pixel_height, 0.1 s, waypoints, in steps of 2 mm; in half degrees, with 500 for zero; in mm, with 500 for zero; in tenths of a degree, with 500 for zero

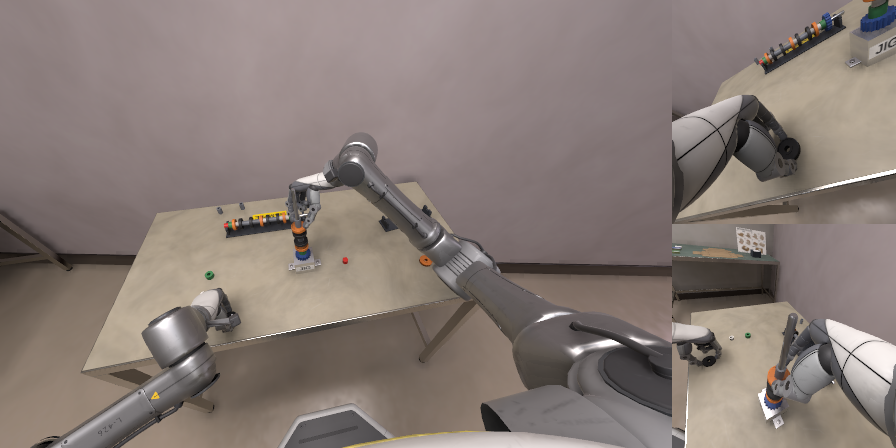R -96 442 442, -23 91 -35, -83 0 55, 13, tips 15 30 134, 16 72 135, 7 47 80, -11 44 71. L -284 627 262, 8 100 3, 38 0 -93, 21, tips 14 -25 134, 16 -77 136, 7 -47 79, -11 -44 70. Base. Camera 1403, 0 72 70, 100 0 0

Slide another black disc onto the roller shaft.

R299218481501500500499t500500500i499500500m500500500r500500499 L228317388500502500485t501489497i502511497m500500497r500500498 B500500500
